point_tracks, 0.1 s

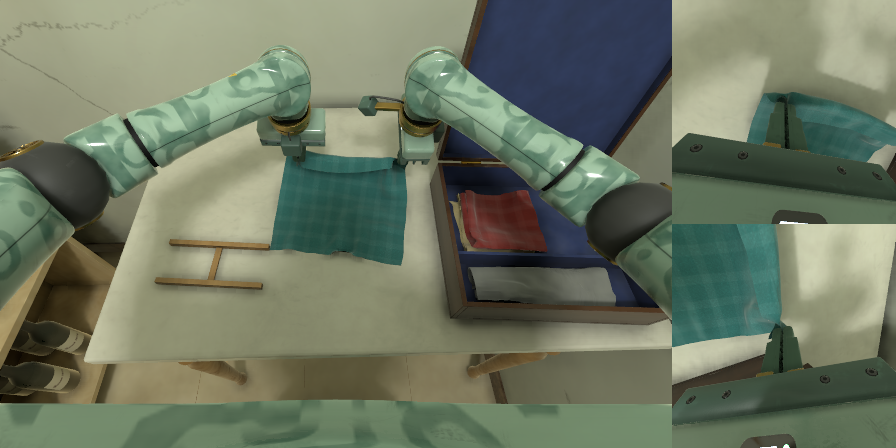R 134 -134 640, 0 28 96, 1 -96 28, 2. L -74 -138 644, 0 28 96, 100 1 0, 2. Base. Head 0 58. Camera 566, 0 -53 -85
0: (417.2, 119.8, 0.525)
1: (402.8, 160.2, 0.637)
2: (402.3, 150.4, 0.643)
10: (289.9, 118.3, 0.528)
11: (303.4, 153.7, 0.644)
12: (292.3, 153.6, 0.644)
base: (0.000, 0.000, 0.000)
head: (0.001, 1.013)

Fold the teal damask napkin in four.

0: (416.7, 124.9, 0.507)
1: (402.0, 168.7, 0.616)
2: (401.6, 157.9, 0.624)
10: (283.9, 120.7, 0.513)
11: (299.5, 159.2, 0.627)
12: (287.1, 158.7, 0.627)
